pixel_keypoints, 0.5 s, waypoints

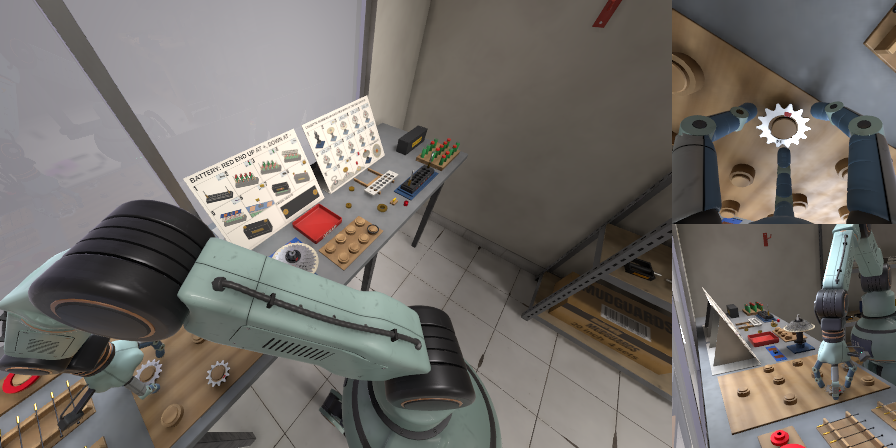R -454 358 555, 0 67 75, -76 -48 44, 70, tips 0 -43 146, 37 21 147, -37 21 147. Base. Camera 673, 0 -67 -74

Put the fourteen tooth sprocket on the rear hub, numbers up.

R274705500318740505305704495t500507500i494497500m505496500 B500500500
